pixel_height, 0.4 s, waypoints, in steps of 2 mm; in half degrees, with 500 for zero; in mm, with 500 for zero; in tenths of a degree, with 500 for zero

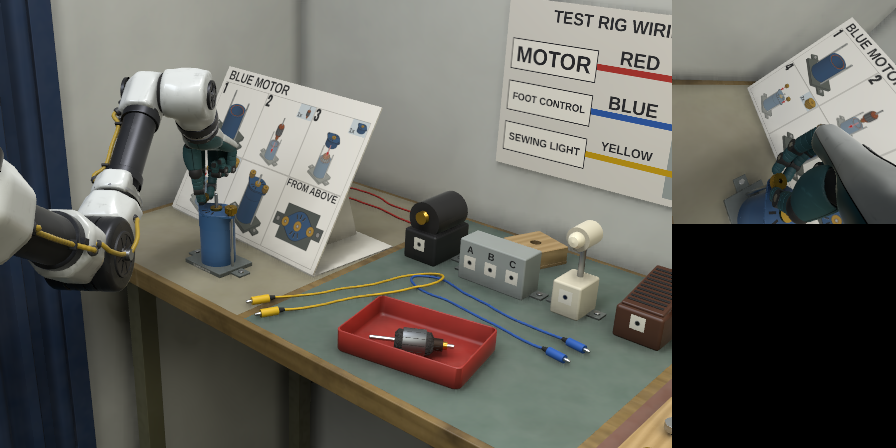R -214 498 1354, 0 100 0, 12 0 99, 12, tips 14 33 124, 24 60 125, 6 60 125, -10 40 64, -21 39 57. Base. Camera 1477, 1 38 93, 100 -2 0

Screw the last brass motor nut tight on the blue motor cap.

R202192490500609500488t503513496i499493498m500494498r500500495l501501497 B500500500
